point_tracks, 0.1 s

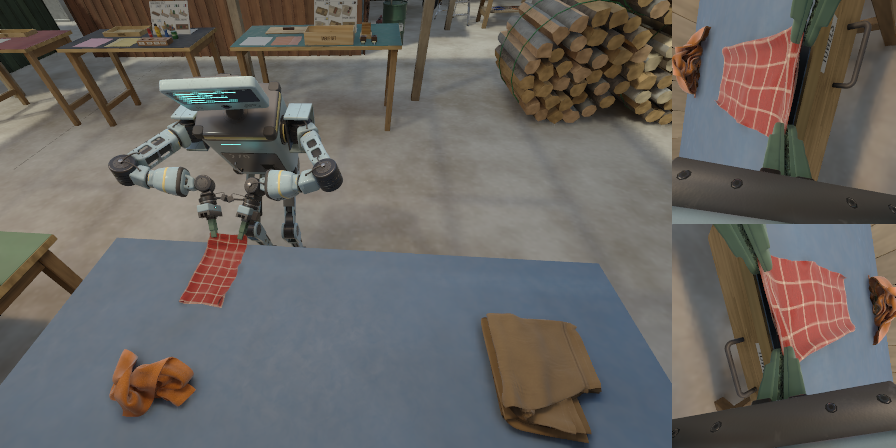R -492 42 1240, 21 98 -4, -9 -2 -100, 2. L -382 50 1232, -29 96 -1, 10 4 99, 2. Base. Camera 1736, -4 -69 -72
0: (208.1, 204.6, 1.245)
1: (215.0, 233.4, 1.251)
2: (212.3, 233.5, 1.229)
10: (248.9, 207.0, 1.234)
11: (241.3, 235.4, 1.243)
12: (239.1, 235.4, 1.221)
base: (0.000, 0.000, 0.000)

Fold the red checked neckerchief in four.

0: (204.5, 202.3, 1.216)
1: (212.7, 231.6, 1.232)
2: (209.5, 232.1, 1.207)
10: (245.9, 204.6, 1.205)
11: (239.4, 233.6, 1.224)
12: (236.8, 234.0, 1.200)
